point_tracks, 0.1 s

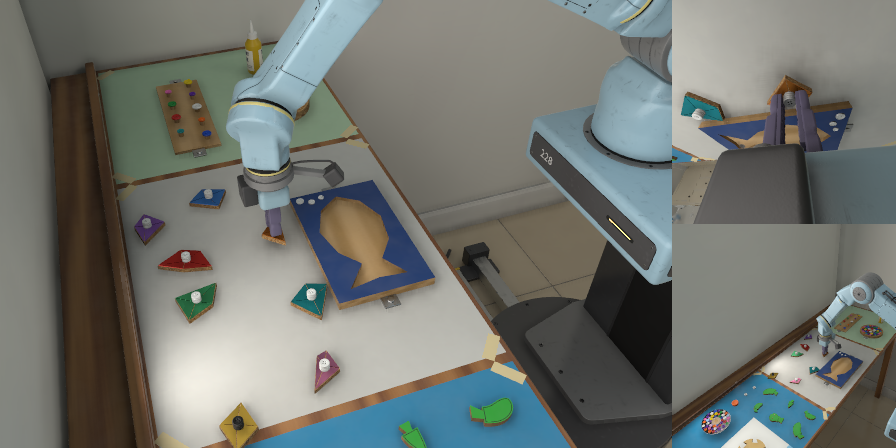R -92 2 975, 2 75 67, -34 -62 71, 12. Base. Camera 690, -1 -75 -67
0: (266.5, 159.1, 0.896)
1: (276.4, 231.1, 0.964)
2: (270.5, 217.8, 0.987)
base: (0.000, 0.000, 0.000)

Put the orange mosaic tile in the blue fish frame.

0: (277.7, 151.2, 0.878)
1: (287.3, 224.4, 0.948)
2: (280.4, 212.4, 0.968)
